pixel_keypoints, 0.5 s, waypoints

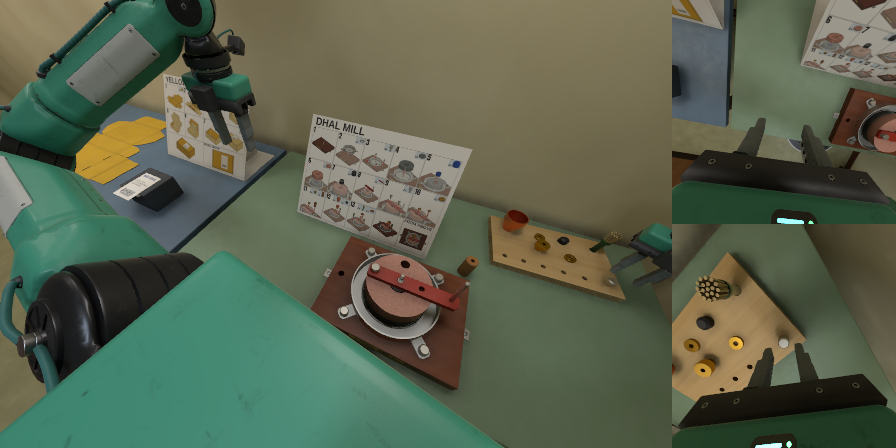R 678 117 518, 0 64 77, 60 61 -52, 31. L -207 -175 472, 0 64 76, 91 31 -26, 53. Base. Camera 548, 0 -64 -76

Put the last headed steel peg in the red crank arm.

R830544564 L378277500 B500500500
